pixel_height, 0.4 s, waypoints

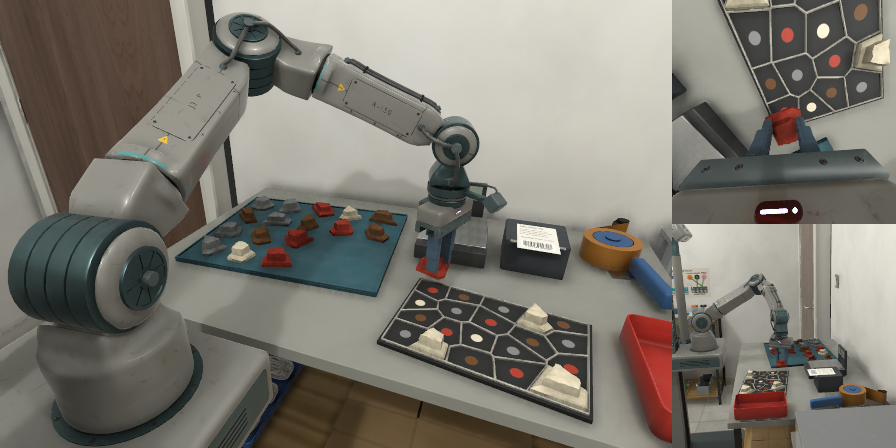R 187 380 635, -1 100 0, -70 0 -71, 33. Base. Camera 455, 0 43 90, 100 1 0

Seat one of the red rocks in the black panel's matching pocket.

R440263071500503500490 B500500500
